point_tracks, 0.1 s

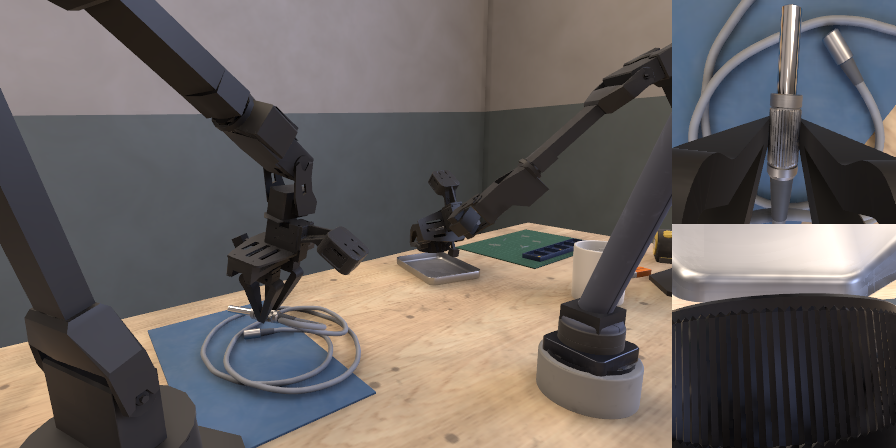R 199 34 916, -35 30 89, -91 14 -40, 62. L -90 117 539, -17 93 31, 42 -22 88, 15. Camera 294, -4 -98 -21
0: (456.0, 222.3, 0.810)
1: (438.2, 235.5, 0.933)
2: (408.3, 241.2, 0.900)
10: (278.2, 227.2, 0.501)
11: (274.0, 306.5, 0.554)
12: (259.1, 317.2, 0.524)

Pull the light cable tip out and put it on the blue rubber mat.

0: (456.1, 222.3, 0.810)
1: (437.5, 235.7, 0.932)
2: (409.1, 241.1, 0.901)
10: (278.7, 237.3, 0.501)
11: (274.0, 316.1, 0.552)
12: (259.3, 325.4, 0.526)
